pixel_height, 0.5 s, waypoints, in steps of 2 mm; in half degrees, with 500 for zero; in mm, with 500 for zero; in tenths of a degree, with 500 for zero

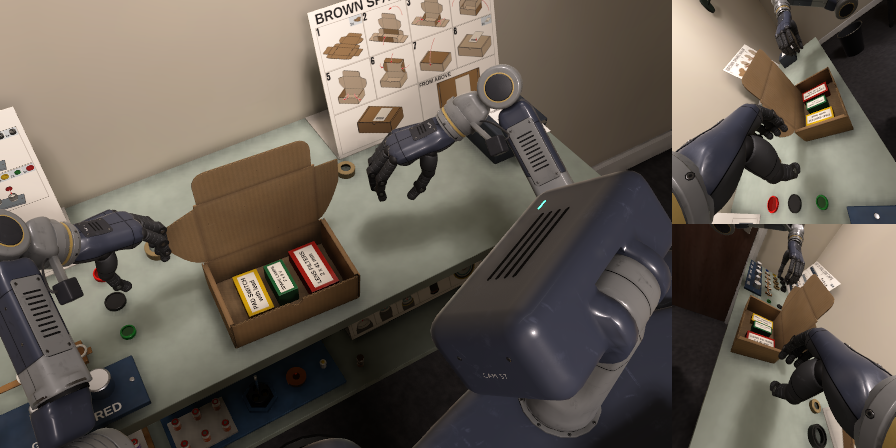R 87 809 762, -21 97 -11, -96 -23 -15, 38, tips 15 21 124, 21 73 126, 4 73 126, -13 74 122, -27 75 110. L -305 794 598, 15 98 14, -71 21 -67, 55, tips 15 -12 124, 21 -81 125, 4 -82 125, -12 -83 122, -28 -85 110. Base. Camera 1758, -2 76 65, 100 2 0

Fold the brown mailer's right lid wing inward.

R380184467460554506499t500501500i500499500m500500500r500499500l500500500 L138240507484455483479t500490500i500511500m500512500r500512500l500510499 B500500500
